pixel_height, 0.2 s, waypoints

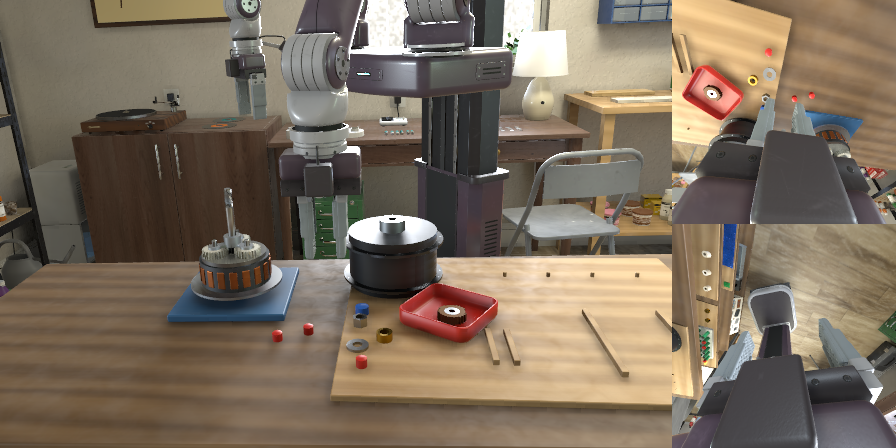R -195 165 1292, 0 100 0, -45 0 89, 94. L -24 259 676, 0 100 1, -100 0 7, 28. Base. Camera 412, -1 32 95, 100 4 0

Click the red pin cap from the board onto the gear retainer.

R251110247 L346285111499500500499 B500500500
